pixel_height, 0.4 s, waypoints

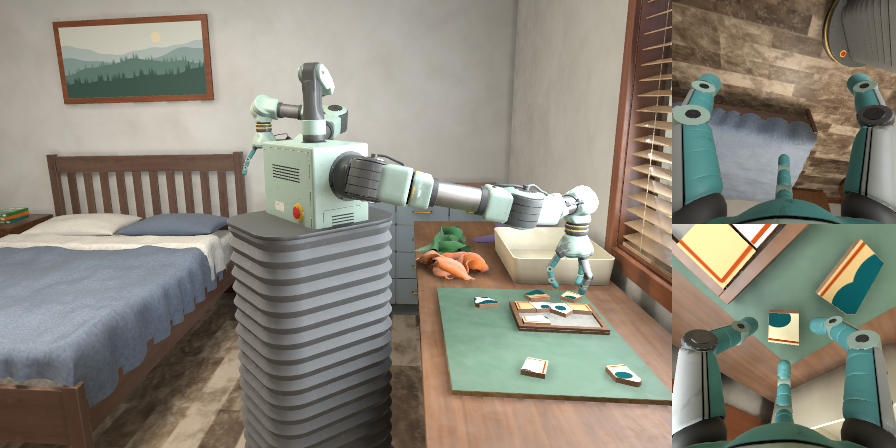R 653 529 1382, 0 100 0, -21 0 98, 67, tips 0 -42 147, 36 21 147, -36 21 147. L -274 261 1975, 0 100 0, 56 0 -83, 142, tips 0 82 147, 71 -41 147, -71 -41 147. Base. Camera 584, -1 23 97, 100 3 0

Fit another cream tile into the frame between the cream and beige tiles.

R570292032500499500489t500506500i496497500m505497500 L266170323 B500500500
